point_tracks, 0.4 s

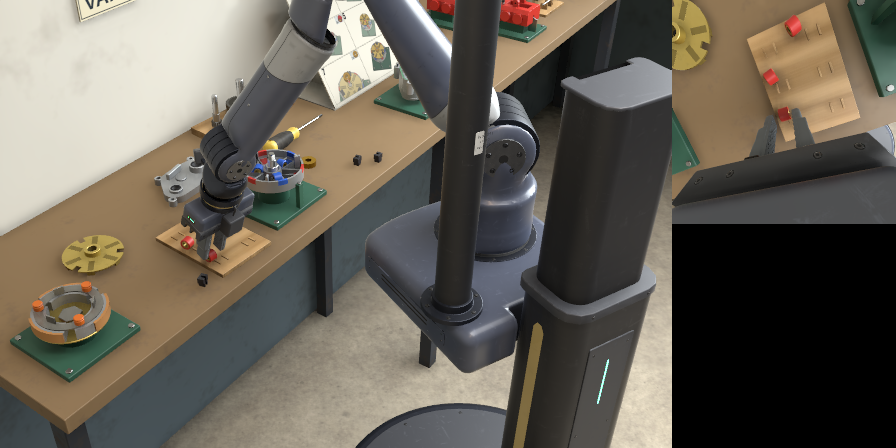R -210 38 1418, -22 64 73, 69 -43 59, 25. Base. Camera 894, -1 -81 -58
0: (219.2, 198.2, 1.330)
1: (200.0, 251.5, 1.405)
2: (220.7, 239.8, 1.431)
base: (0.000, 0.000, 0.000)

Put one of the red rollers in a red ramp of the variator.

0: (218.4, 203.0, 1.338)
1: (199.3, 255.4, 1.413)
2: (220.2, 243.9, 1.439)
